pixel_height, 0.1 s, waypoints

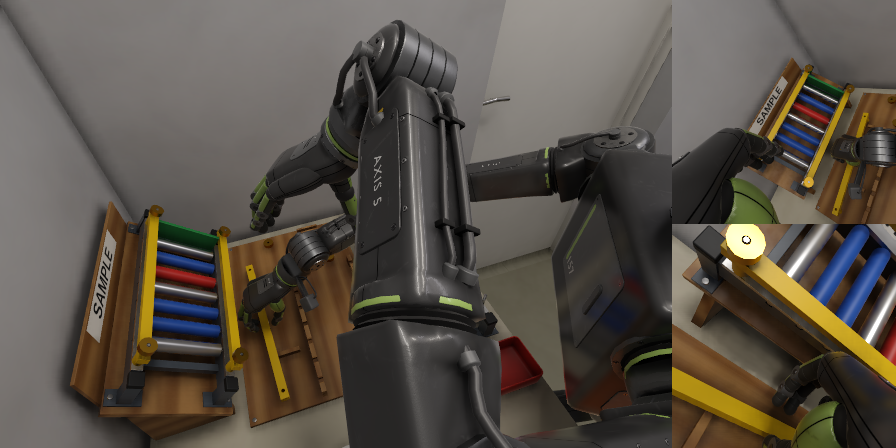R -206 730 445, -11 99 -2, -96 -11 -24, 27, tips 15 26 125, 23 68 126, 6 67 125, -10 40 66, -21 39 59. L -48 323 342, 0 100 0, 95 0 -31, 96, tips 15 12 123, 21 -106 124, 4 -106 125, -13 -107 122, -28 -104 102. Base. Camera 782, -5 70 72, 100 6 0

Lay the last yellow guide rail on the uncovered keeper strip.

R262324052501495495501t500500500i500500500m499500500r500500499l501500499 L313219459500500500500 B500500500
